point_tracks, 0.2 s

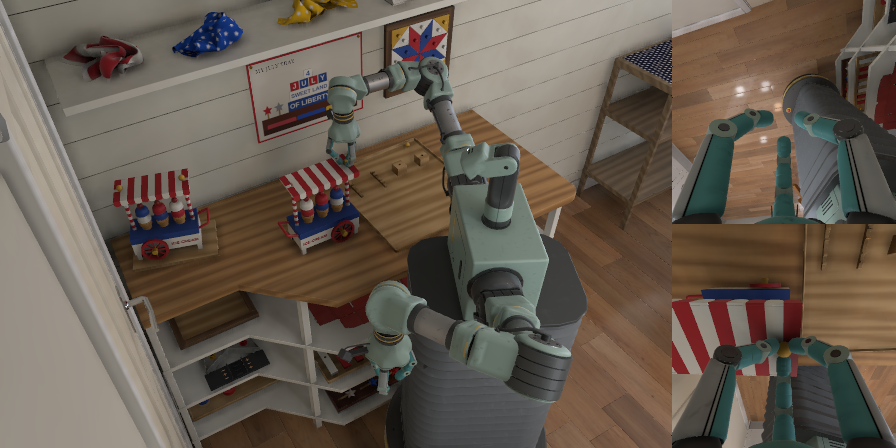R 29 -194 1852, 5 73 68, 100 -1 -5, 13, tips 0 -15 146, 13 7 146, -12 7 146. L 109 323 1284, 5 73 68, -70 -46 55, 30, tips 0 23 147, 20 -11 146, -20 -12 147. Base. Camera 1395, -4 -73 -68
0: (342.9, 126.4, 1.770)
1: (339.0, 159.5, 1.853)
2: (349.9, 159.3, 1.851)
3: (0.000, -0.015, 0.146)
4: (0.013, 0.007, 0.146)
5: (-0.012, 0.007, 0.146)
10: (387.6, 342.2, 1.202)
11: (378.1, 369.1, 1.298)
12: (395.8, 383.4, 1.270)
13: (0.000, 0.023, 0.147)
14: (0.020, -0.011, 0.146)
15: (-0.020, -0.012, 0.147)
base: (0.000, 0.000, 0.000)

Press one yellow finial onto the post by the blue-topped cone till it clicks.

0: (343.0, 126.7, 1.771)
1: (341.2, 159.8, 1.853)
2: (347.8, 159.6, 1.852)
3: (0.000, -0.008, 0.143)
4: (0.004, 0.002, 0.141)
5: (-0.004, 0.002, 0.141)
10: (387.8, 342.4, 1.202)
11: (378.2, 369.2, 1.298)
12: (395.9, 383.6, 1.270)
14: (0.020, -0.011, 0.147)
